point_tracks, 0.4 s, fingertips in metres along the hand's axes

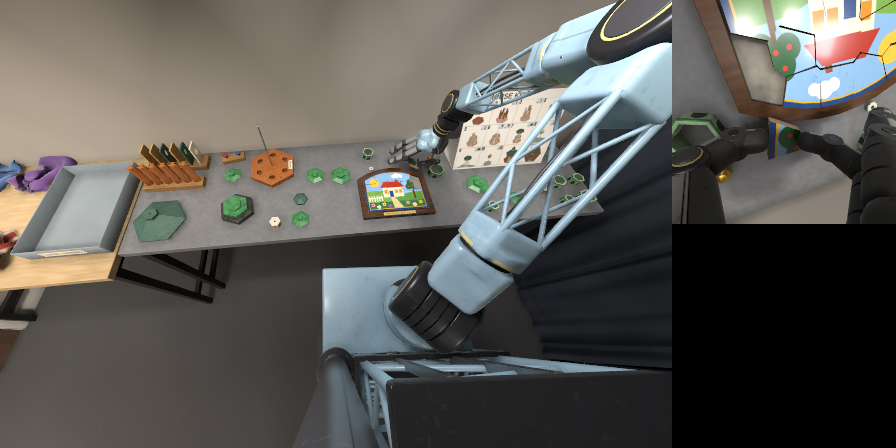R 337 -262 964, -21 41 89, -96 -26 -11, 30, tips 0 -28 158, 30 106 172, 0 25 160, -30 101 173. Base. Head -2 63. Camera 804, 0 -45 -89
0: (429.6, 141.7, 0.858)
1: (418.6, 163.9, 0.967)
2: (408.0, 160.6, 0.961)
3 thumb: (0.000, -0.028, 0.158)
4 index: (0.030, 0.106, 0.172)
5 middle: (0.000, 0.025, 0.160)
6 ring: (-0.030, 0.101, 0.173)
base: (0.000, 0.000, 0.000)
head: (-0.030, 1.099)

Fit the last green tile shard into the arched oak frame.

0: (436.3, 159.8, 0.838)
1: (422.4, 180.5, 0.944)
2: (415.1, 179.9, 0.936)
3 thumb: (0.000, -0.025, 0.157)
4 index: (0.030, 0.111, 0.168)
5 middle: (0.000, 0.020, 0.158)
6 ring: (-0.030, 0.100, 0.174)
head: (-0.028, 1.099)
